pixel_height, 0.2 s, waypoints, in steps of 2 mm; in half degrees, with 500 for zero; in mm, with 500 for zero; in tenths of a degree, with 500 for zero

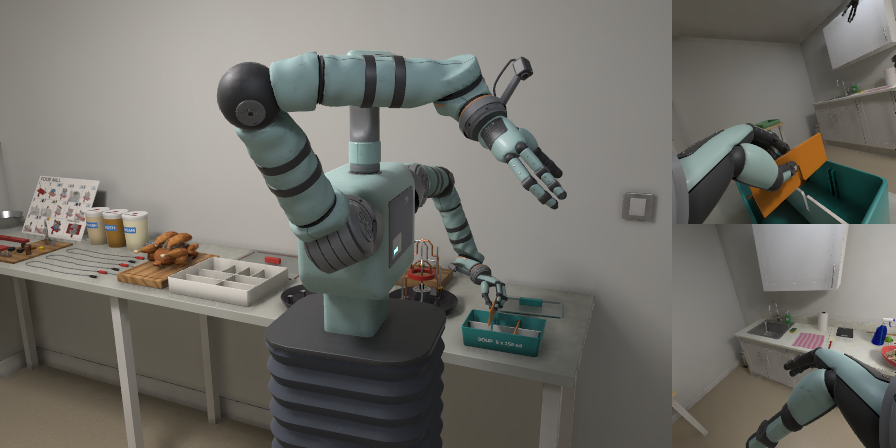R 273 145 747, 73 67 -16, -32 12 -94, 81, tips 13 -10 103, 18 89 104, 3 90 105. L 425 659 1585, -15 73 -66, -66 43 62, 0, tips 18 -40 101, 21 -56 105, 4 -46 101. Base. Camera 1633, -1 25 97, 100 2 0

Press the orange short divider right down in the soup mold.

R555182744 L491308485501502496500t498491496i499503500m500506497 B500500500
